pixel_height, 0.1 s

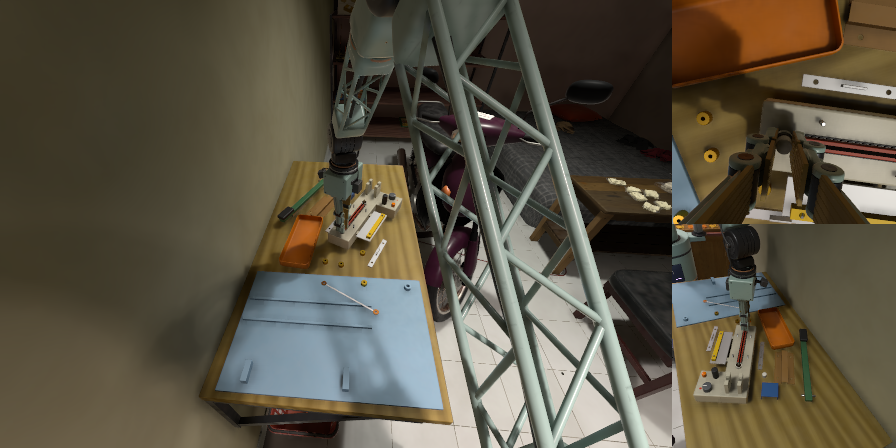R 23 667 724, 0 100 0, 50 0 87, 17. Camera 760, 0 68 74, 100 0 0

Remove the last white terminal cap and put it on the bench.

R341223096500500500483
